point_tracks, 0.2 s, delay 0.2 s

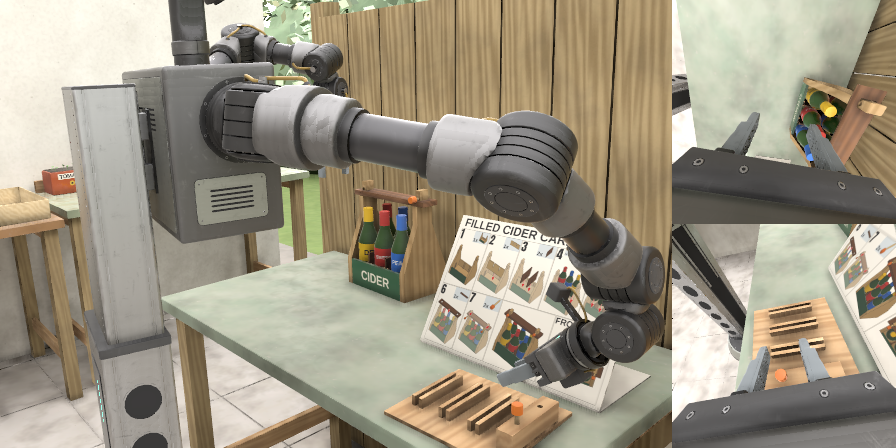R 284 234 985, -52 45 73, 72 -23 65, 41. L -6 -141 1657, 4 97 24, 80 -18 57, 66. Camera 592, -5 -97 -23
0: (574.5, 348.0, 0.897)
1: (503.5, 378.6, 0.965)
2: (524.3, 363.8, 1.005)
10: (330.8, 124.7, 1.628)
11: (345.7, 168.1, 1.681)
12: (319.6, 172.2, 1.632)

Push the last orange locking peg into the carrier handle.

0: (584.6, 363.6, 0.875)
1: (508.7, 388.4, 0.945)
2: (530.6, 374.1, 0.984)
10: (330.7, 124.8, 1.629)
11: (345.7, 168.1, 1.682)
12: (319.6, 172.3, 1.633)
